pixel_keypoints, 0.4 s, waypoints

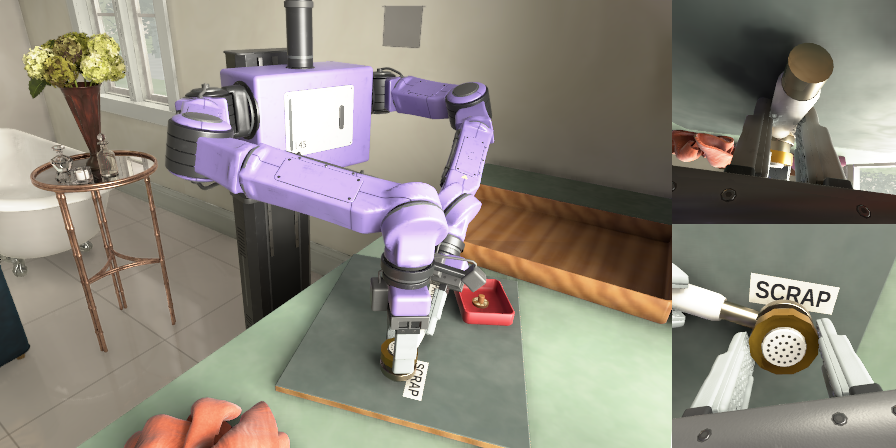R 92 181 639, -1 90 43, 3 43 -90, 53. L 140 166 729, -32 92 -22, 88 21 -42, 23. Base. Camera 497, 1 -90 -43

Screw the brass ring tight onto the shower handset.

R568583502565666493558709511 L602547500592652503572643498 B500500500
